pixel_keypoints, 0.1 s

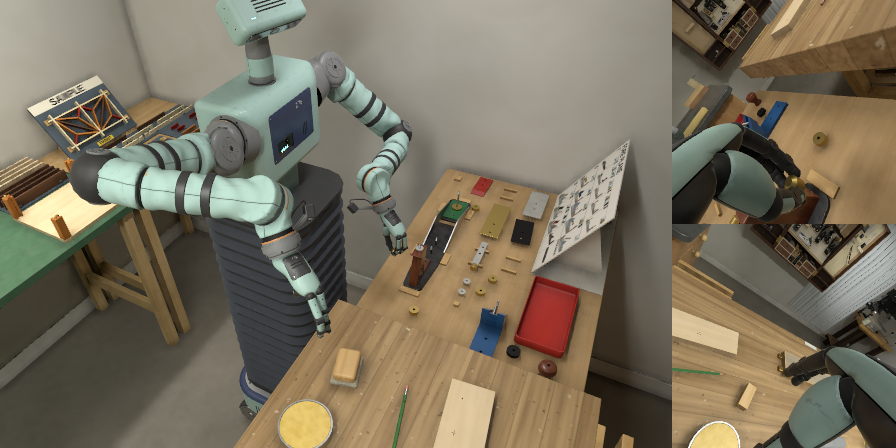R -44 147 869, 5 77 64, 52 52 -68, 81, tips 13 -10 103, 18 89 104, 3 90 105. L 159 71 1397, 4 78 63, -65 -46 60, 6, tips 13 -30 104, 20 -50 105, 5 -48 105. Base. Camera 1081, -5 -77 -63

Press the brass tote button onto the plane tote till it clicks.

R467551500460600500488655500 L573466501568515499573519504t501489496i499506497m500506498 B500500500
